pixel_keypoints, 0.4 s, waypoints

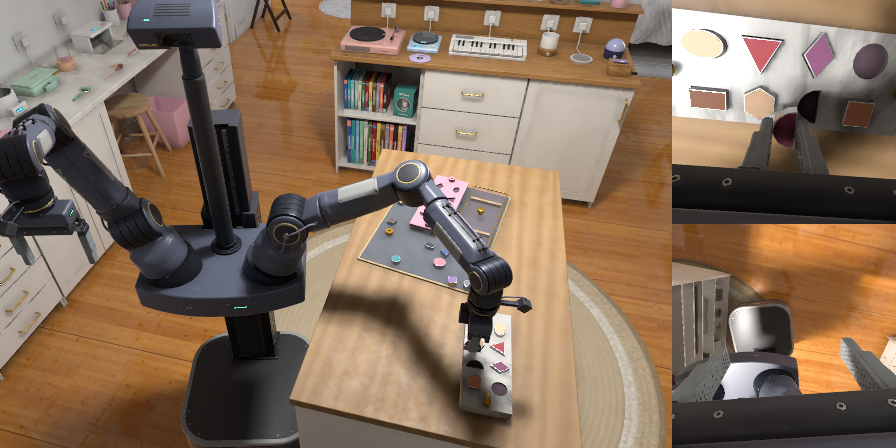R -523 62 1020, 1 76 65, -100 2 -1, 110. L 323 278 1262, 1 76 65, -22 63 -74, 21. Base. Camera 1983, -1 -76 -65

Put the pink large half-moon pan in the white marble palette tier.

R202474500260546500192548500 L648644486640699493640689481 B500500500
